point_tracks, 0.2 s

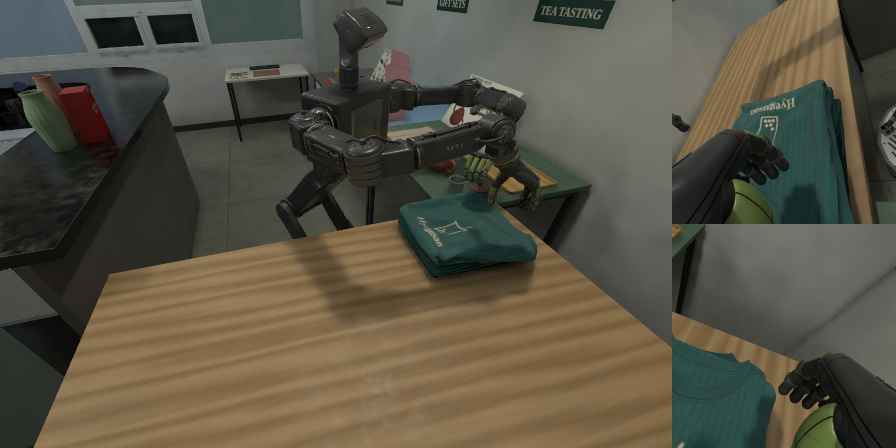R 453 -60 797, -2 77 63, 100 6 -4, 60, tips 15 9 124, 21 85 125, 4 84 125, -13 85 121, -28 87 109. L 465 -171 1012, 3 78 63, 72 -45 52, 60, tips 15 -9 124, 21 -85 125, 4 -84 125, -12 -85 122, -28 -87 109. Base. Camera 1488, -3 -78 -63
0: (524.9, 159.5, 0.721)
1: (490.5, 199.8, 0.798)
2: (521.4, 201.4, 0.795)
3: (0.015, 0.009, 0.124)
4: (0.021, 0.085, 0.125)
5: (0.004, 0.084, 0.125)
6: (-0.013, 0.085, 0.121)
7: (-0.028, 0.087, 0.109)
10: (482.9, 138.2, 0.937)
11: (478.7, 168.0, 1.033)
12: (467.2, 176.6, 0.991)
13: (0.015, -0.009, 0.124)
14: (0.021, -0.085, 0.125)
15: (0.004, -0.084, 0.125)
16: (-0.012, -0.085, 0.122)
17: (-0.028, -0.087, 0.109)
base: (0.000, 0.000, 0.000)

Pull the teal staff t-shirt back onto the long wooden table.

0: (527.9, 170.2, 0.742)
1: (494.9, 208.8, 0.819)
2: (524.9, 209.7, 0.816)
5: (0.004, 0.085, 0.125)
7: (-0.027, 0.087, 0.109)
10: (482.1, 144.6, 0.946)
11: (478.6, 173.8, 1.040)
12: (465.8, 182.0, 1.001)
17: (-0.027, -0.086, 0.109)
